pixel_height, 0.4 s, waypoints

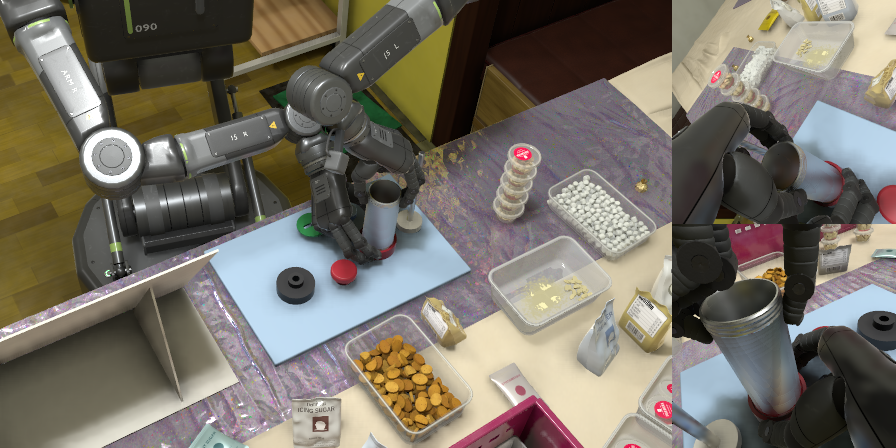R 127 1111 901, 70 69 -17, -22 -1 -97, 55, tips 15 12 124, 24 82 126, 7 82 125, -10 43 56, -22 42 51. L 130 1009 898, 0 100 1, -100 1 -6, 43, tips 15 -19 124, 24 -77 125, 6 -77 125, -10 -40 62, -21 -39 56. Base. Camera 1139, 4 77 64, 100 -6 0

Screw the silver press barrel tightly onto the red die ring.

R374237026500500500485t501533492i498482497m499481496r500499500l501500500 L383196129500601501485t503466489i498519496m499519495r500500496l500499497 B500500500
